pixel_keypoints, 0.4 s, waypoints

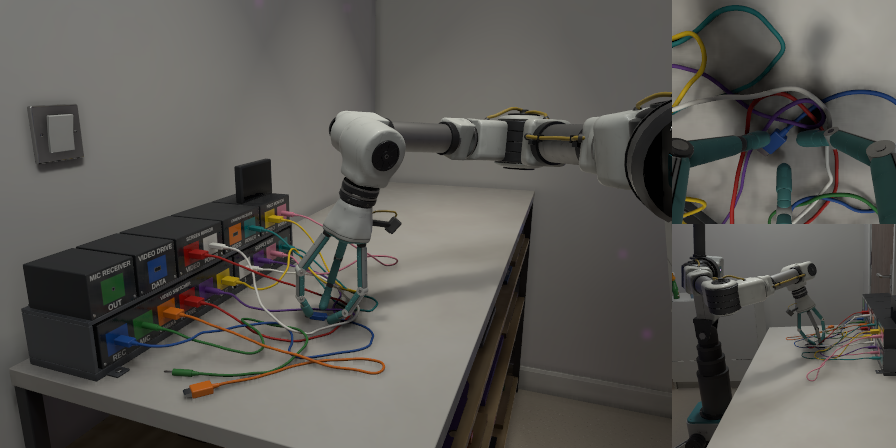R -24 146 919, -28 90 34, -12 32 -94, 30, tips 0 -22 200, 18 10 200, -18 11 200. Base. Camera 393, -1 -97 -25

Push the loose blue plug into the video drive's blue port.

R505543504488624506483648501t500500500i500500500m499500501
